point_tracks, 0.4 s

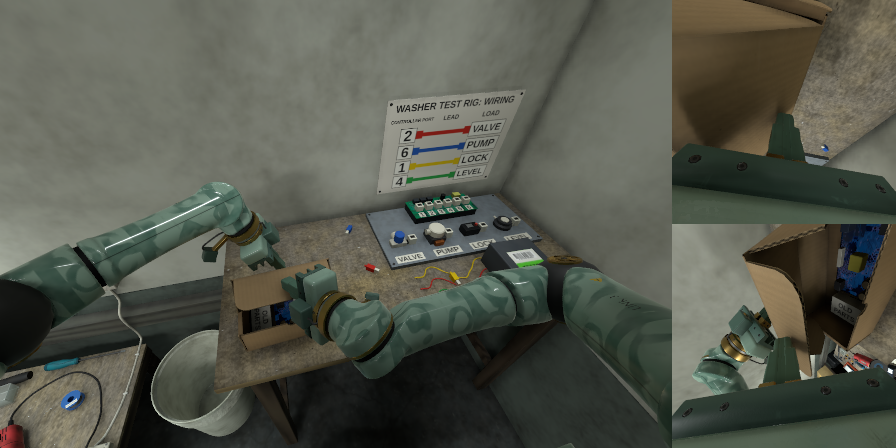R -87 112 505, -64 -16 75, 11 95 29, 0. L -131 93 628, 35 62 70, -26 -66 71, 0. Base. Head -13 42. Camera 615, 0 -74 -67
0: (328.2, 308.9, 0.414)
1: (287.3, 278.4, 0.502)
2: (289.0, 287.9, 0.508)
10: (248.3, 232.7, 0.544)
11: (277.7, 260.2, 0.635)
12: (278.7, 266.8, 0.621)
base: (0.000, 0.000, 0.000)
head: (-0.232, 0.739)

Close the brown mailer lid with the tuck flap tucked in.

0: (329.5, 323.9, 0.440)
1: (289.3, 284.4, 0.519)
2: (290.7, 292.6, 0.528)
10: (248.8, 233.8, 0.544)
11: (278.1, 261.2, 0.635)
12: (279.1, 267.9, 0.621)
head: (-0.230, 0.740)
